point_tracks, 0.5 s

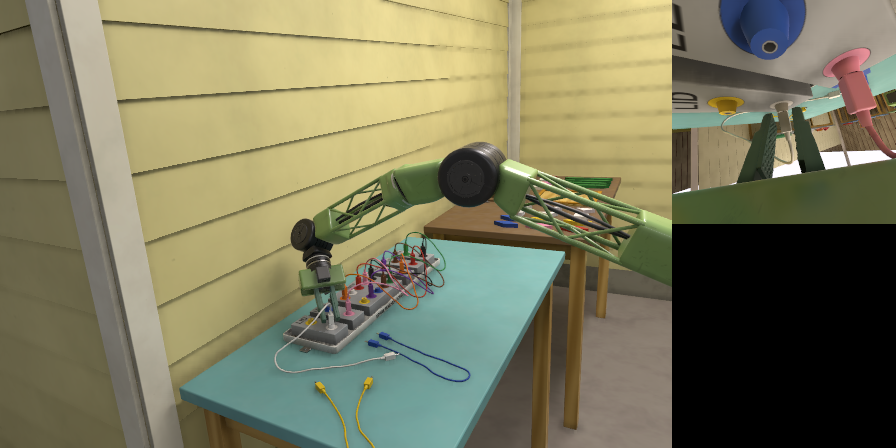R -11 233 1173, 21 81 -55, 97 -13 18, 22. Base. Camera 1400, -8 -96 -26
0: (320.4, 276.8, 1.238)
1: (321.6, 322.1, 1.169)
2: (338.8, 319.1, 1.176)
base: (0.000, 0.000, 0.000)

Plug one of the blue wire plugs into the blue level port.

0: (318.8, 256.6, 1.238)
1: (318.2, 302.7, 1.179)
2: (335.3, 300.3, 1.186)
